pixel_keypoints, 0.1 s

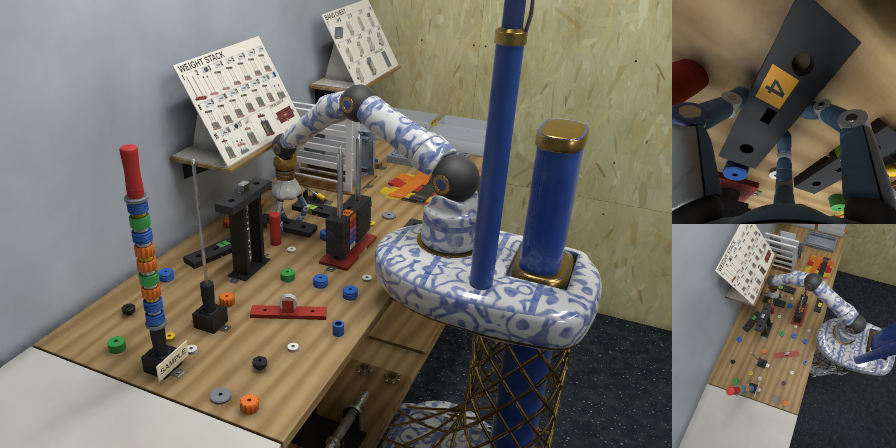R -152 -10 2024, 0 88 47, 40 -43 81, 53, tips 0 -48 147, 18 17 145, -27 16 144. Base. Camera 955, 0 -89 -46

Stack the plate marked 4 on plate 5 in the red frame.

R450430494447489496456477491t500534490i496476493m503482496 B500500500
